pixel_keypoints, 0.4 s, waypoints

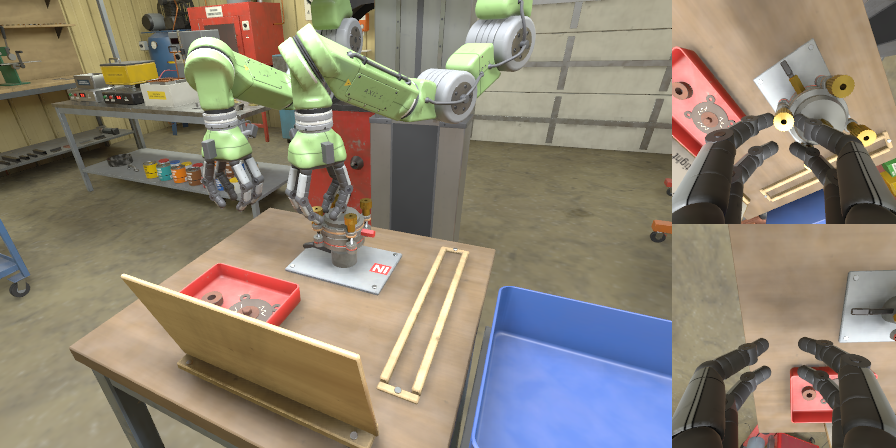R -204 -50 765, 5 88 47, 89 17 -42, 32, tips 18 -24 146, 18 24 147, -18 24 146, -18 -24 147. L -27 -22 672, 5 88 47, 87 -27 41, 19, tips 18 17 147, 18 -18 147, -18 -14 147, -18 15 146. Base. Camera 1251, -5 -88 -47

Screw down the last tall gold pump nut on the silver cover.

R389377500392460498409465502t500500500i500500500m500500500r500500500 L469385499481483482470480518t500484492i500524488m500521489r500479490 B500500500
